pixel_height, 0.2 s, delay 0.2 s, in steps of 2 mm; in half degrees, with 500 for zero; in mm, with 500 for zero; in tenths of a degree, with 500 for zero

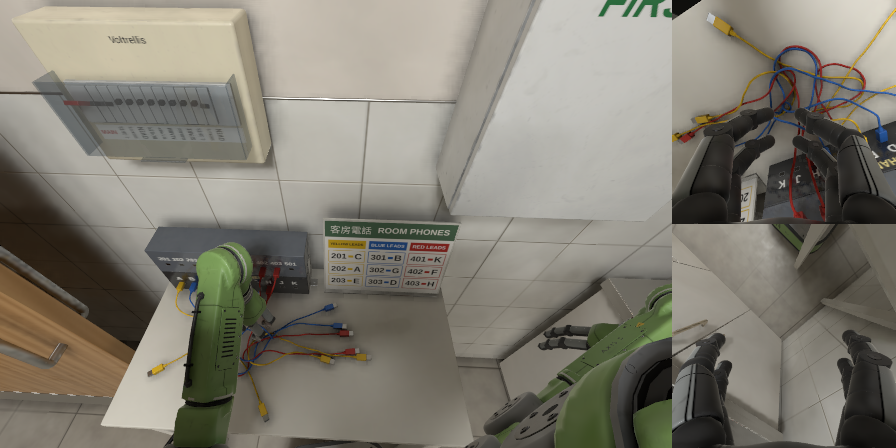R 534 673 191, 0 100 0, -72 0 69, 126, tips 18 -74 147, 18 74 147, -18 74 147, -18 -74 147. L -202 693 286, -1 100 0, -88 -1 48, 21, tips 19 19 147, 18 -19 146, -18 -18 146, -18 19 146. Base. Camera 1654, 0 75 66, 100 0 0

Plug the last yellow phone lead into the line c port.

R582363490 L284343458500559499501t500500500i500500500m500500500r500500500 B500500500
